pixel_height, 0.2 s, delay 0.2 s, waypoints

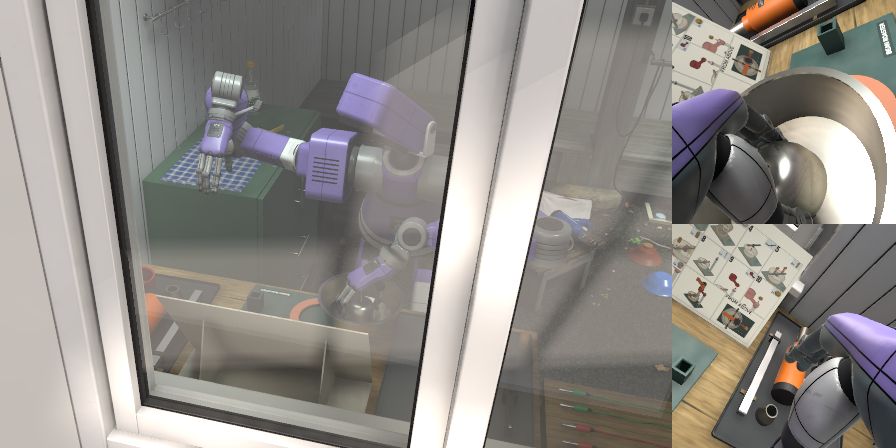R -246 785 1502, 0 100 0, -22 0 -98, 96, tips 15 -12 123, 21 106 124, 4 106 125, -13 107 122. L 107 994 1285, 2 100 -2, 97 -1 25, 63, tips 15 -14 124, 21 -92 128, 3 -92 125, -12 -89 122. Base. Camera 1087, 2 51 86, 100 -5 0

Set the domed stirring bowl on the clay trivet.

R220177303 L341302082502498503485t502463490i499516501m501522497r500500500 B500500500
